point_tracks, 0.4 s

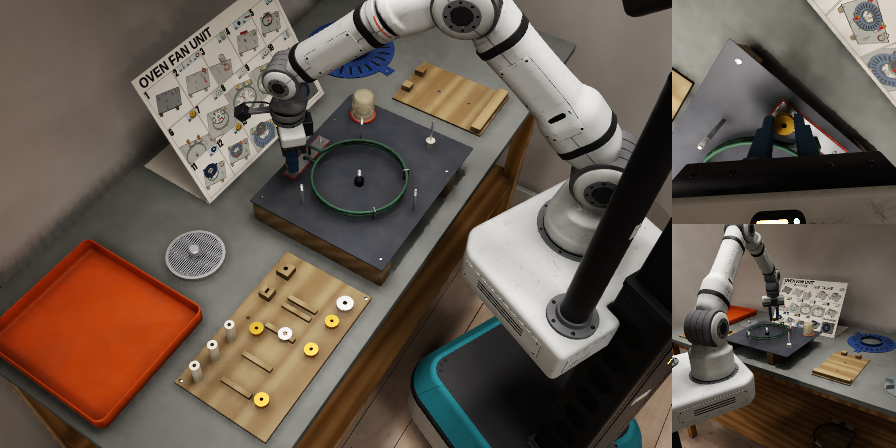R -90 -129 1453, 0 62 79, -21 -77 60, 23. Base. Camera 1170, 0 -61 -79
0: (287.5, 116.5, 1.359)
1: (292.7, 167.3, 1.440)
2: (289.0, 152.1, 1.466)
base: (0.000, 0.000, 0.000)

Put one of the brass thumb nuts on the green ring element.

0: (287.6, 120.2, 1.367)
1: (292.3, 168.7, 1.451)
2: (289.5, 157.2, 1.471)
base: (0.000, 0.000, 0.001)
